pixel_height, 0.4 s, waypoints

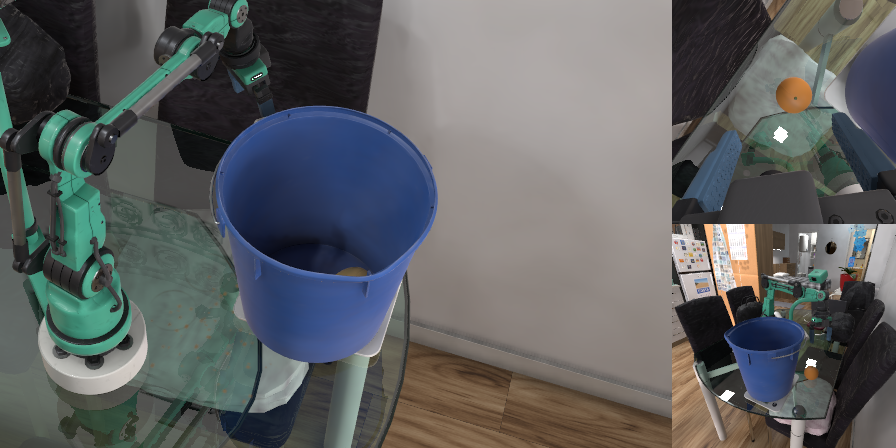R -29 1062 1042, 20 98 6, 53 -6 -85, 76. Camera 1275, 7 79 61, 100 -8 0

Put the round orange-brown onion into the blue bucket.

R252181065507514492500
